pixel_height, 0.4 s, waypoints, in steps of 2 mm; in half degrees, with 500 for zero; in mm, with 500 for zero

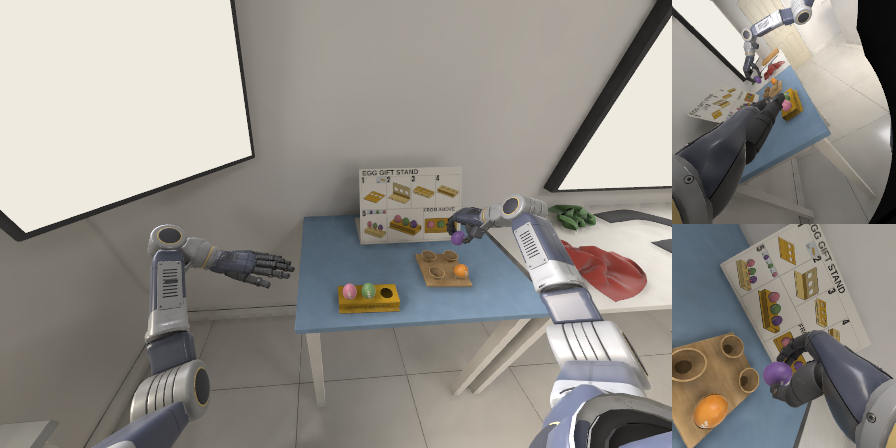R 417 483 587, 18 96 21, -48 -10 87, 33, tips 15 22 124, 24 70 126, 6 71 125, -11 43 56, -22 42 51. L -212 502 386, 30 95 3, -95 30 -11, 30, tips 56 -104 75, 27 -144 97, 4 -153 102, -17 -144 98, -40 -121 88. Camera 1437, 0 60 80, 100 0 0

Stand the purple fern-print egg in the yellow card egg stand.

R445242477500519500485t501511498i498495499m500495498r500500500l501500501 L257287468500500498500t500500500i500500500m500500500r500500500l499498497
